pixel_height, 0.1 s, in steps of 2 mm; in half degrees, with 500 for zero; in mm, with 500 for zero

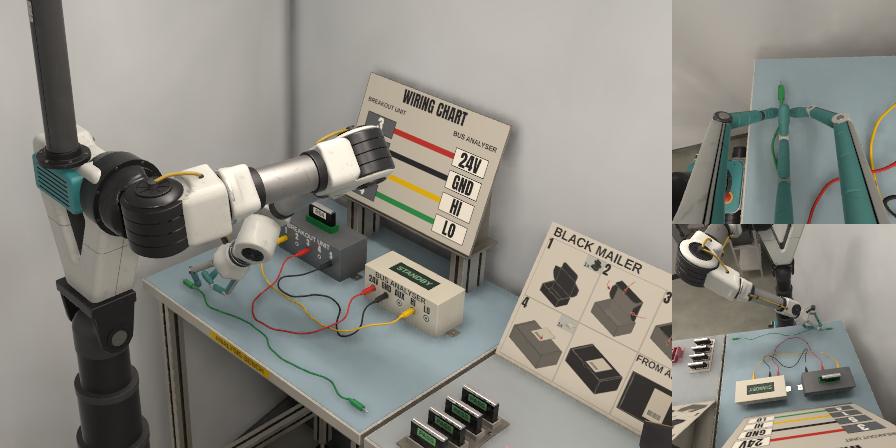R -278 1238 1896, -46 72 53, 89 35 30, 23, tips 0 -15 199, 13 8 200, 20 -11 176. Camera 2122, 1 49 87, 100 -1 0

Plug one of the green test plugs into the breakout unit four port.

R204284442500500500499i500500499m500500501
